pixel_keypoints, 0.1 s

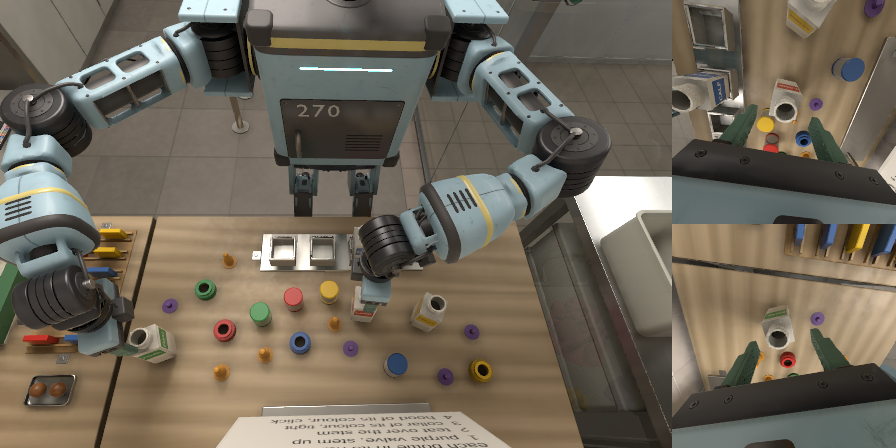R -390 197 670, -5 48 88, -36 -83 43, 72. L 69 131 728, -3 48 88, -10 87 -48, 72. Base. Camera 863, 4 -48 -88

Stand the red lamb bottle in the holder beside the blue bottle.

R258631500295693498290619502 L540565512
